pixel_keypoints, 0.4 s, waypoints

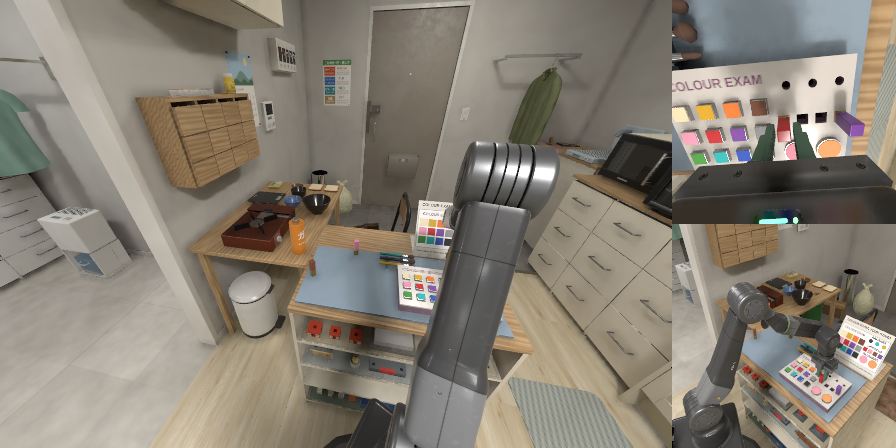R 409 190 747, 0 86 52, 98 10 -16, 25. Base. Camera 639, 0 -85 -52

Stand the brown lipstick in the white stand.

R634536490614577491631581489 B500500500
